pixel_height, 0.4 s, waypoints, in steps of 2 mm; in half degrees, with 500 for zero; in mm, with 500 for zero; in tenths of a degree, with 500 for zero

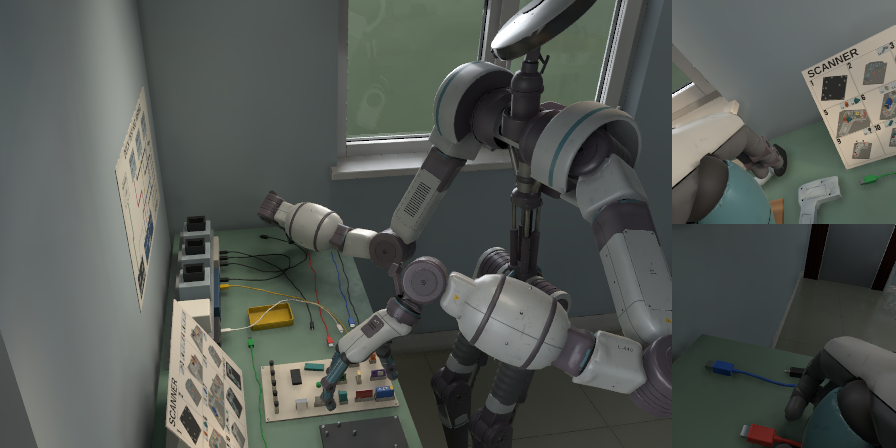R -106 1164 1954, -7 91 40, 100 4 9, 14, tips 24 34 133, 26 82 135, 9 55 93. L 54 860 911, 0 100 0, 89 0 46, 119, tips 21 13 152, 30 -130 154, 6 -130 154. Base. Camera 1911, 0 49 87, 100 -1 0

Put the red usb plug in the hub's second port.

R305246359501499501499t500500500i500500501m500499499 L360383526t500500500 B500500500
